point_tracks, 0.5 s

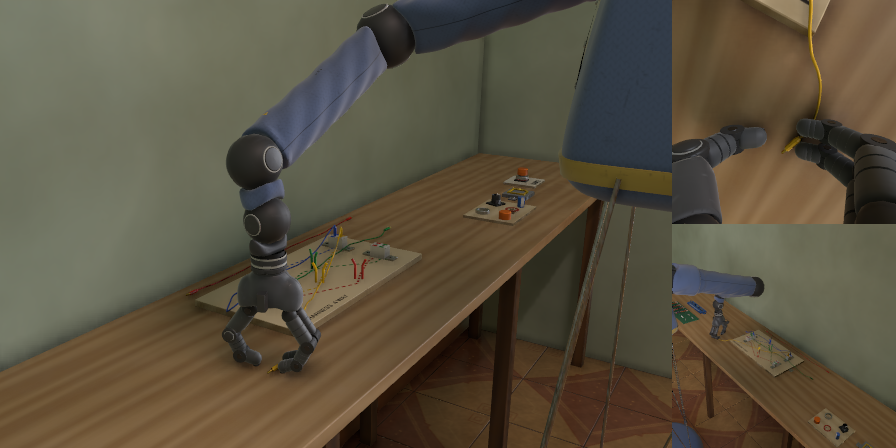R -109 244 1209, 1 95 30, 98 6 -20, 33, tips 0 -32 158, 15 24 159, -15 24 160. Base. Camera 604, 0 -95 -31
0: (269.4, 300.3, 1.172)
1: (257.0, 362.6, 1.214)
2: (286.7, 365.7, 1.203)
3: (0.000, -0.032, 0.158)
4: (0.015, 0.024, 0.159)
5: (-0.015, 0.024, 0.160)
base: (0.000, 0.000, 0.000)

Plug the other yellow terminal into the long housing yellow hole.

0: (268.9, 290.1, 1.166)
1: (258.5, 353.2, 1.207)
2: (284.4, 355.9, 1.198)
3: (0.000, -0.026, 0.159)
4: (0.015, 0.024, 0.160)
